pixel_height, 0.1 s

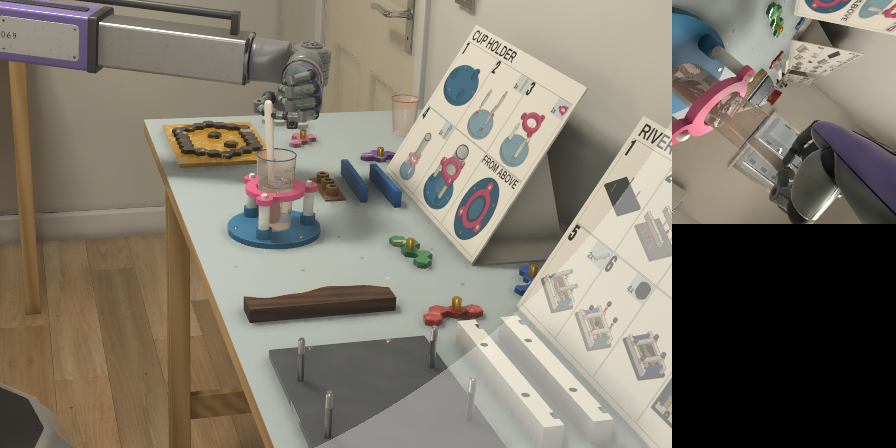R -85 470 1607, -70 2 -71, 71 0 -70, 0, tips 18 37 104, 19 58 104, 7 33 70, -8 29 64, -17 31 56. Base. Camera 659, 2 37 93, 100 -4 0

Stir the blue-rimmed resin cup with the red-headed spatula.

R263116189500500500500t499502498i501494497m500500500r500500499l501500501 B500500500
